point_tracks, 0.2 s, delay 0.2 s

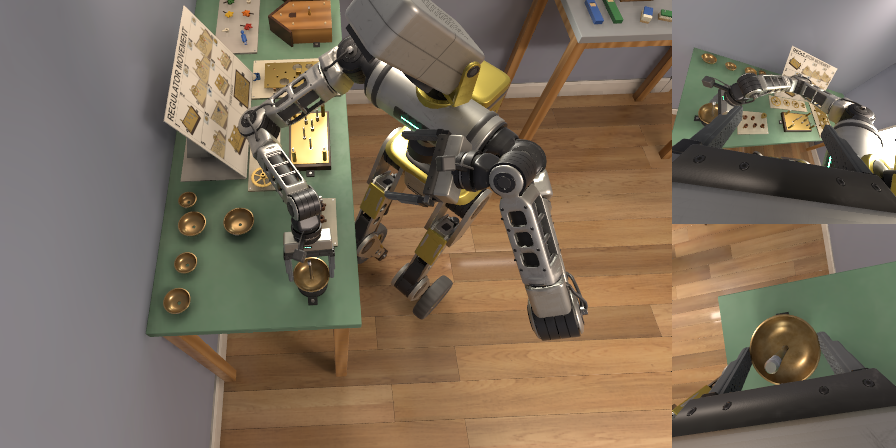R -61 123 1128, 5 79 61, -100 9 -4, 89. L 122 -111 862, -77 -15 62, 28 -95 12, 110. Base. Camera 1118, -1 -47 -88
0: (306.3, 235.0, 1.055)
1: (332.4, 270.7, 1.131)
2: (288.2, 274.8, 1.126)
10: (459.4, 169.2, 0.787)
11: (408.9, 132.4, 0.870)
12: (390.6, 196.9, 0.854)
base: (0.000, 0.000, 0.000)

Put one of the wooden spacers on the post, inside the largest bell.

0: (306.3, 235.9, 1.059)
1: (334.7, 271.2, 1.135)
2: (285.8, 275.8, 1.130)
10: (459.5, 169.1, 0.787)
11: (408.9, 132.3, 0.870)
12: (390.7, 196.9, 0.854)
